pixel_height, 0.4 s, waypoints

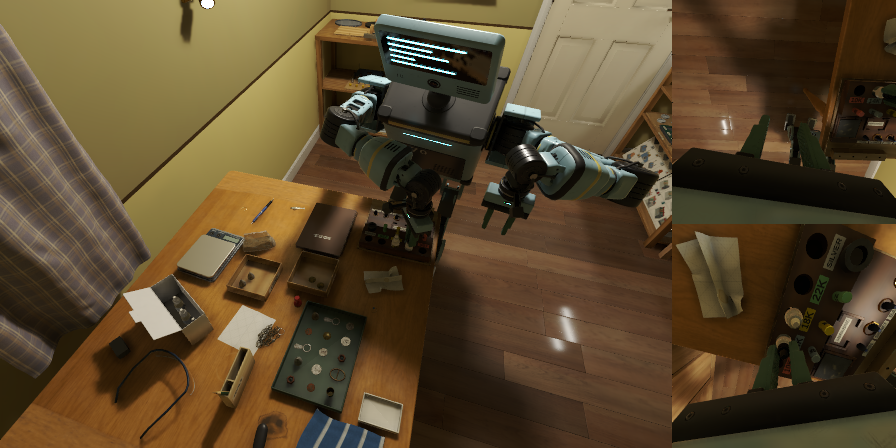R 221 772 670, 0 100 0, -23 0 97, 16. L 431 680 637, -1 100 0, -88 0 47, 40. Base. Camera 843, 0 72 69, 100 0 0

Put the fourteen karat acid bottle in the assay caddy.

R409239072500499500510 L494226163500500500500 B500500500
